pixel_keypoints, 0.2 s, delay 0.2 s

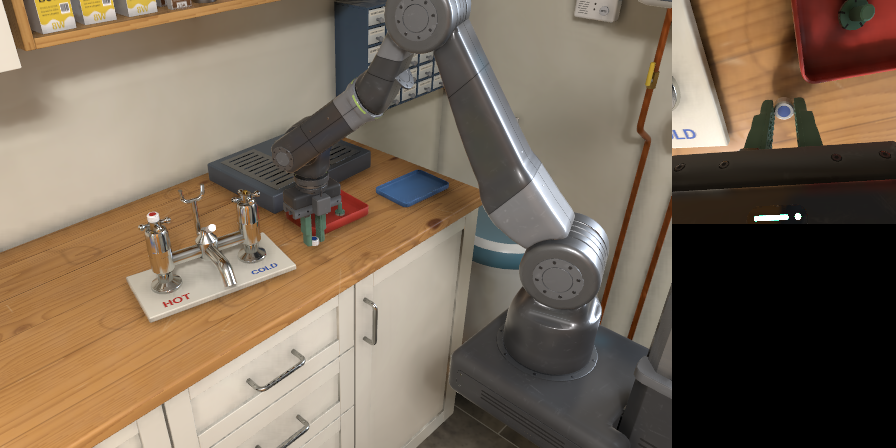R -46 28 1264, 2 85 52, 83 -30 47, 20. Camera 708, -2 -85 -52

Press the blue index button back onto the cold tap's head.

R467386459466470464474465458
